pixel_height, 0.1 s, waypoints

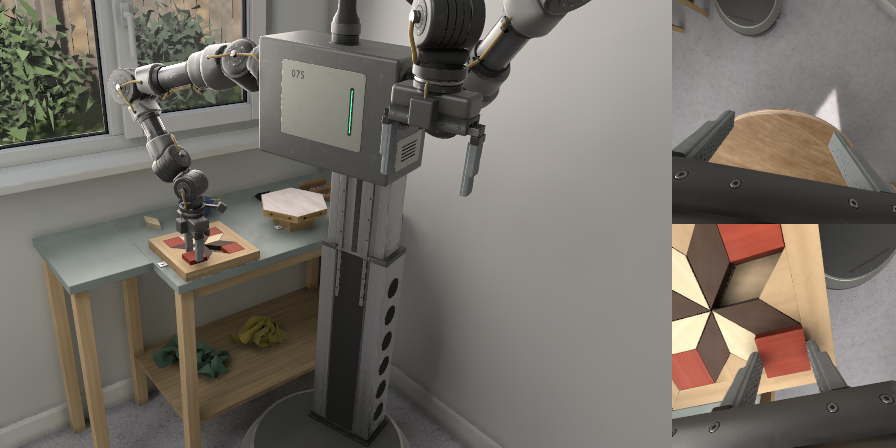R -358 841 1510, 0 100 0, 63 0 -78, 51. L 142 289 774, 0 100 0, 84 0 -55, 110. Base. Camera 892, 3 43 90, 100 -6 0

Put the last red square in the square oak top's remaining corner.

R193254043500498500490 L426174603 B500500501
